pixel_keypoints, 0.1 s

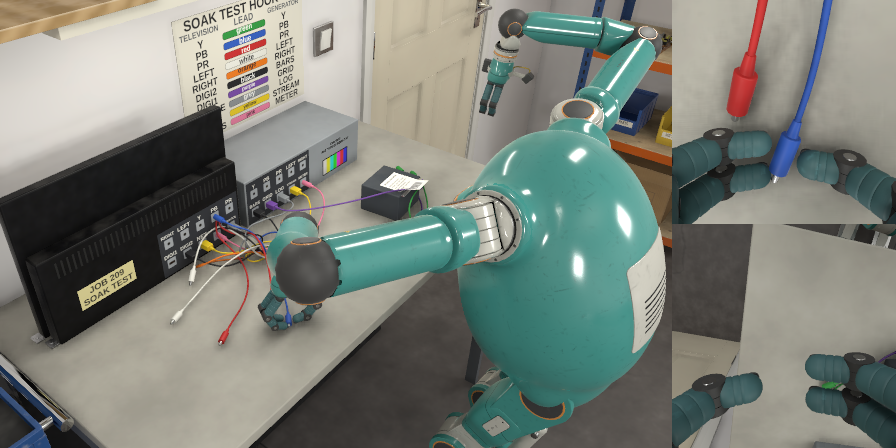R 405 -299 1709, -10 78 61, -42 52 -74, 26, tips 0 -22 130, 12 21 131, -12 21 130. L -97 205 1334, -12 82 55, 91 -12 39, 15, tips 0 17 129, 12 -16 131, -12 -16 131. Base. Camera 1785, 1 -82 -57

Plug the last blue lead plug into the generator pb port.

R663267500654324502649336498t500500500i500500500m500500500 L456578504460643505441648503t500502502i500500500m500500499
